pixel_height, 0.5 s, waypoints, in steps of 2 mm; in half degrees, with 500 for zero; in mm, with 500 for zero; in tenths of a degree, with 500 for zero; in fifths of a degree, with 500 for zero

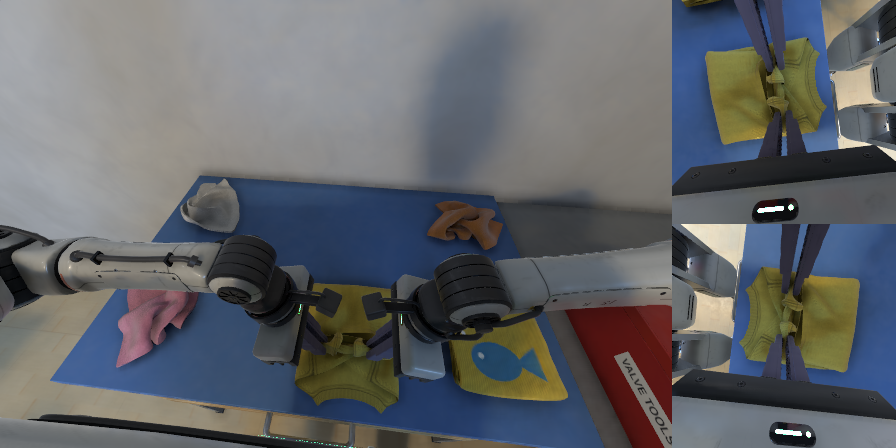R 70 498 135, -28 96 3, 11 0 99, 8. L -31 498 145, 28 96 -3, -11 0 -99, 8. Base. Head 6 49. Camera 1316, 0 75 66, 100 0 0

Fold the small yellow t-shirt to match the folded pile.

R374346409500500500520 L318340410500500500534 B500500500 E499500
